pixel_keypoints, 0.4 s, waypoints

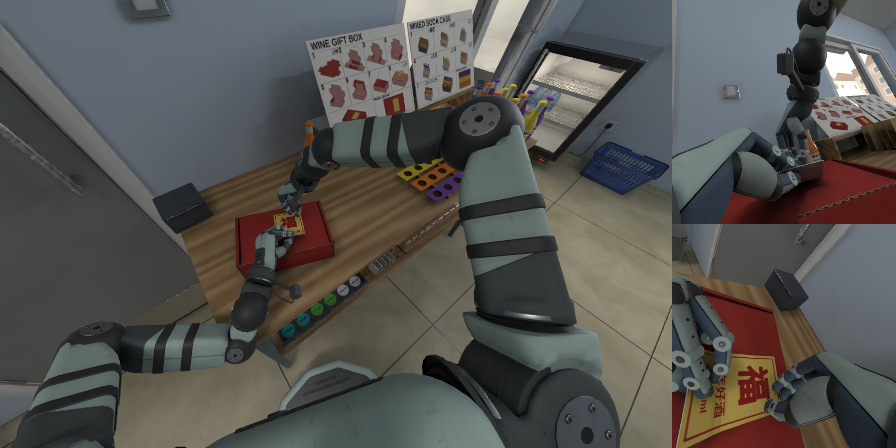R -118 -34 625, 7 70 72, -82 -37 43, 10, tips 13 28 105, 17 51 106, 3 50 105, -10 51 102. L -120 27 573, 43 -31 85, 36 92 16, 0, tips 12 -33 104, 19 -41 105, 5 -44 105, -8 -36 47. Base. Camera 1367, 0 -62 -79

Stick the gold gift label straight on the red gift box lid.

R445432515459488513451483513t500501500i500499500m500500500r500500500 L419544499455520499452509499t501494498i500500499m500502499r500501501 B500500500
